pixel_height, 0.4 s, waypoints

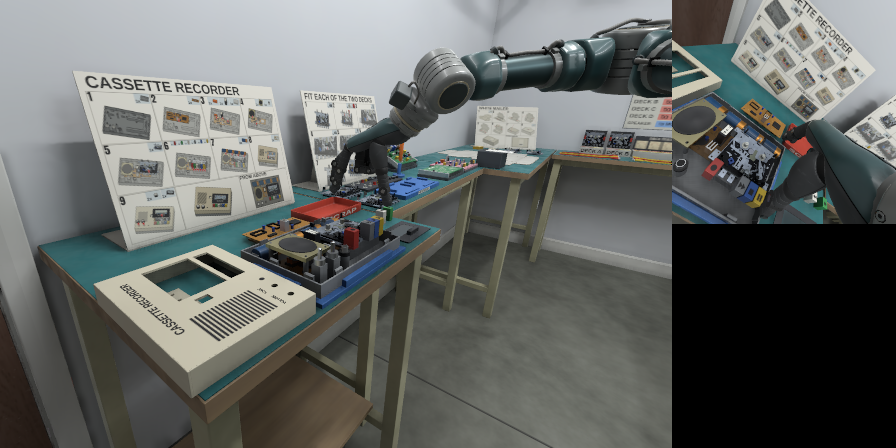R 48 145 580, -8 100 4, -82 -9 56, 96, tips 15 -9 124, 23 99 126, 6 104 126, -10 40 66, -22 39 59. Base. Camera 253, 1 34 94, 100 -3 0

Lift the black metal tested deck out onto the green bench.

R338214075499501499495t500502501i500504499m500497500r500500500l501500501 B500500500
